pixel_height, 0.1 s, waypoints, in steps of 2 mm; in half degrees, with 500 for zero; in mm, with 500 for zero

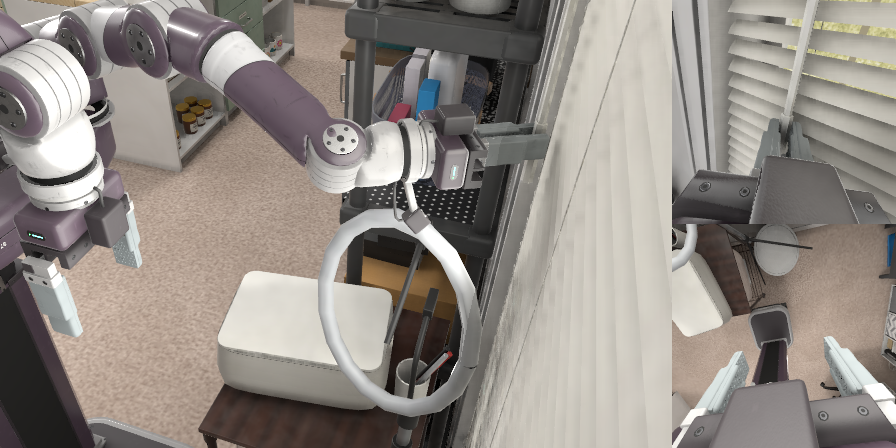R -239 448 447, 0 100 0, -32 0 -95, 94. L 227 353 591, 99 0 17, 17 0 -99, 14. Camera 1738, 1 63 78, 100 -2 0

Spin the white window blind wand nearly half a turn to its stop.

R096286645500500500500 L531139694500501499510
